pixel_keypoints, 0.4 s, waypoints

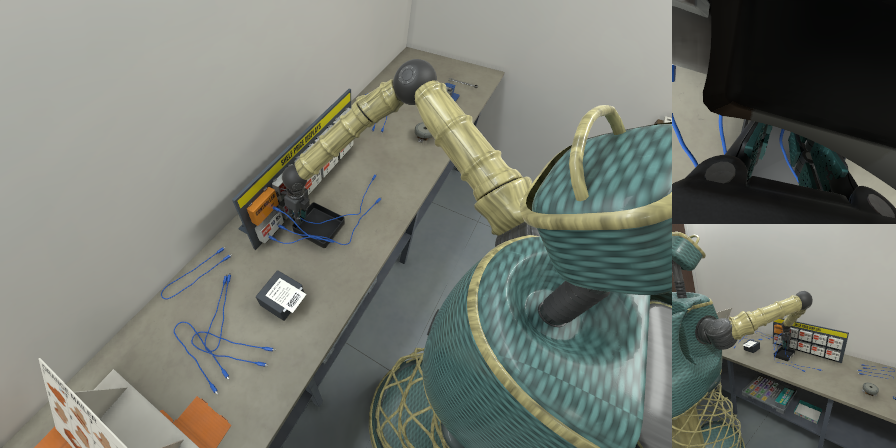R -151 -33 1344, -5 54 84, 54 -69 48, 26. Base. Camera 1912, -4 -59 -81

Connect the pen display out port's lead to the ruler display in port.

R461459500459490502465481498 B500500500
